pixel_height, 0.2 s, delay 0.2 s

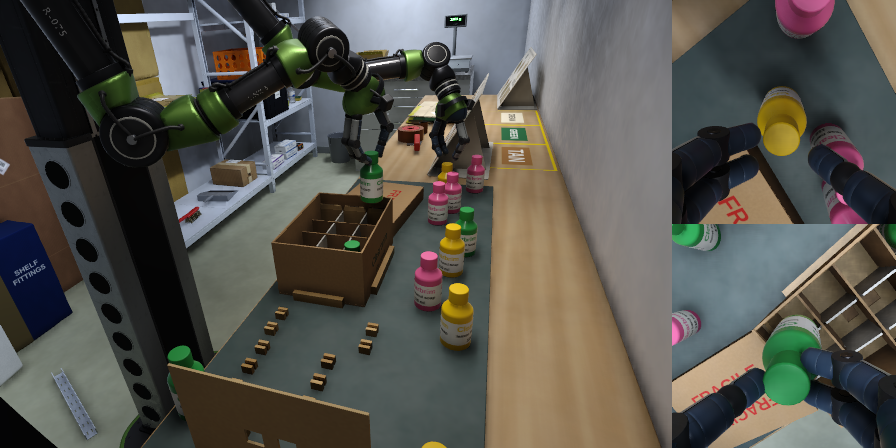R 55 255 816, 10 99 6, -82 12 -57, 20, tips 0 -18 145, 12 19 146, -12 18 146. L 280 347 1076, 0 100 0, 51 0 -86, 30, tips 0 24 145, 12 -23 146, -12 -23 147. Base. Camera 496, -3 45 89, 100 7 0

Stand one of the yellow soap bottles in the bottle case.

R373170201499500498485t500513495i500485494m500488495 L447162120500500500501t500500500i500500500m500500500 B500500500
